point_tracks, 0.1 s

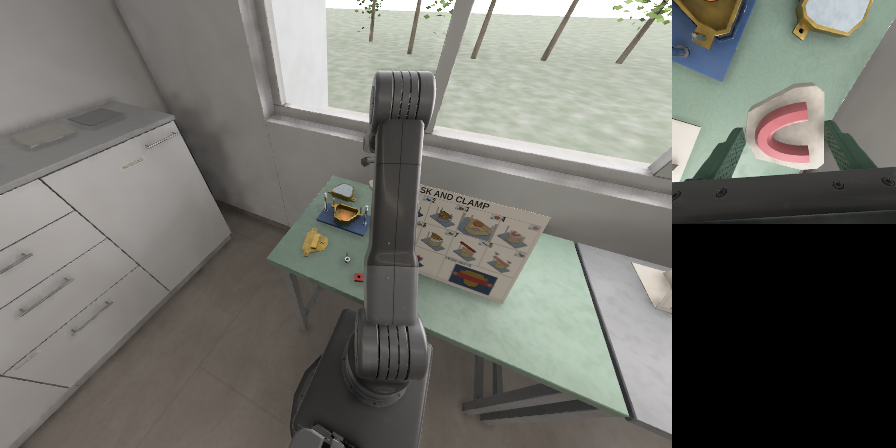R 194 -163 950, 1 48 88, -14 -87 47, 83. Base. Camera 1564, 0 -68 -73
0: (386.2, 164.2, 0.844)
1: (383.9, 194.2, 0.925)
2: (378.1, 174.9, 0.974)
base: (0.000, 0.000, 0.000)

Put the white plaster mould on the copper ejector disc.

0: (374.3, 163.1, 0.835)
1: (370.3, 193.8, 0.911)
2: (369.9, 177.0, 0.961)
